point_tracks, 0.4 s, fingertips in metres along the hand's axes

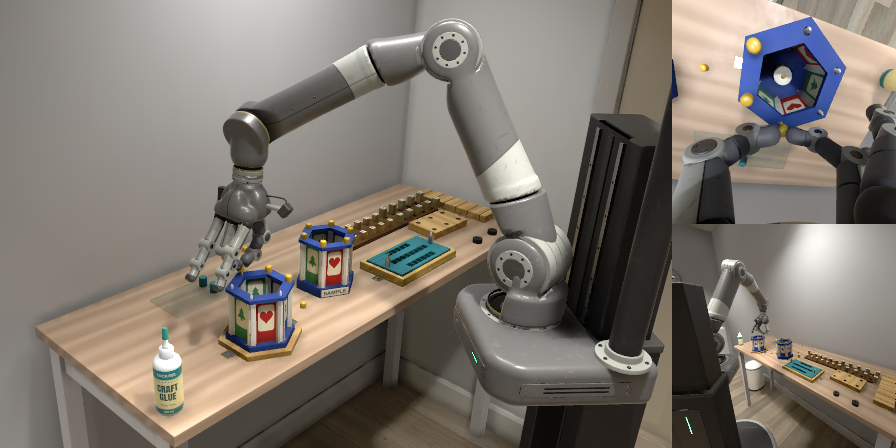R -190 84 1381, -11 95 30, -49 21 -85, 5, tips 0 -16 159, 30 107 170, 0 12 161, -30 114 166. Base. Camera 788, 4 -91 -40
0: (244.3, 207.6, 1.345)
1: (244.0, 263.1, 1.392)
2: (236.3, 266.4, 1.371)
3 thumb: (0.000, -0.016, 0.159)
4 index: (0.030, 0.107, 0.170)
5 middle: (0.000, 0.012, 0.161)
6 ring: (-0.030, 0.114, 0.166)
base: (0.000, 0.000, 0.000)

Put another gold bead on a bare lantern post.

0: (244.2, 212.4, 1.349)
1: (243.7, 267.8, 1.394)
2: (237.6, 270.6, 1.377)
3 thumb: (0.000, -0.003, 0.150)
4 index: (0.030, 0.104, 0.172)
5 middle: (0.000, -0.008, 0.148)
6 ring: (-0.030, 0.113, 0.167)
